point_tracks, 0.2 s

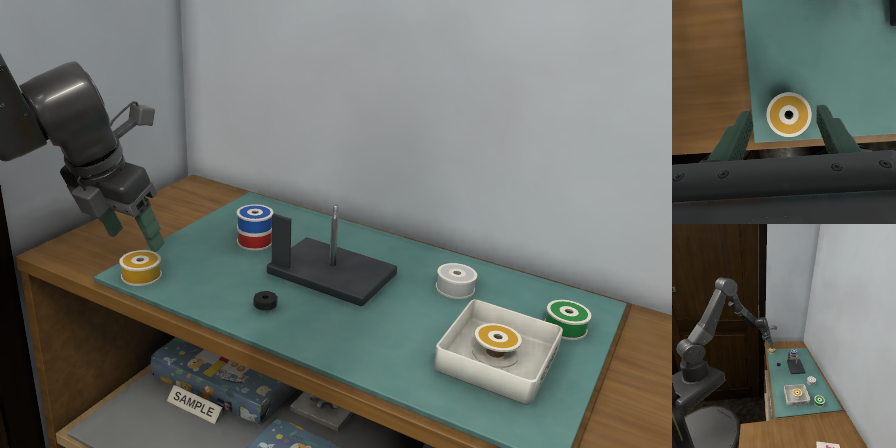R -278 13 974, 14 69 71, 87 26 -42, 67. Base. Camera 1311, 5 -90 -44
0: (100.0, 167.5, 0.889)
1: (109.8, 224.3, 0.992)
2: (156.8, 240.9, 0.956)
base: (0.000, 0.000, 0.000)

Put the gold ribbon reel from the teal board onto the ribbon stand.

0: (103.5, 185.4, 0.896)
1: (112.9, 239.9, 1.000)
2: (159.6, 257.0, 0.963)
